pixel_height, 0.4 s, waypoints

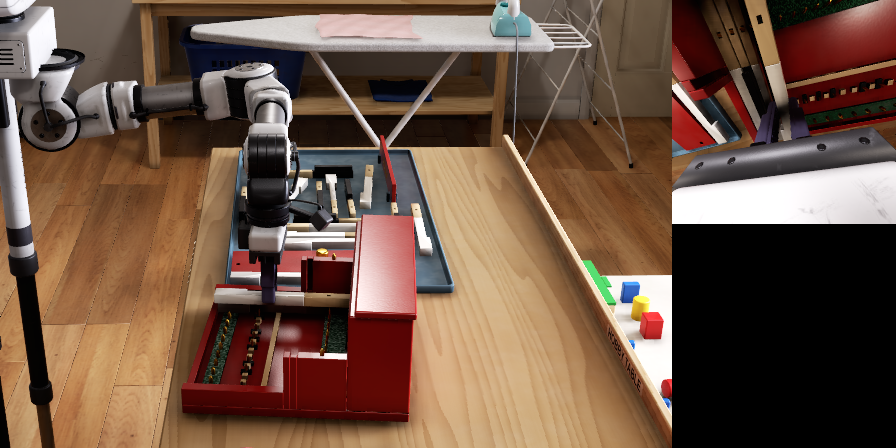R -93 769 1475, 0 100 0, -5 0 -100, 15. Base. Camera 843, 1 40 91, 100 -1 0

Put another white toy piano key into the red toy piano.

R269292071500500500493
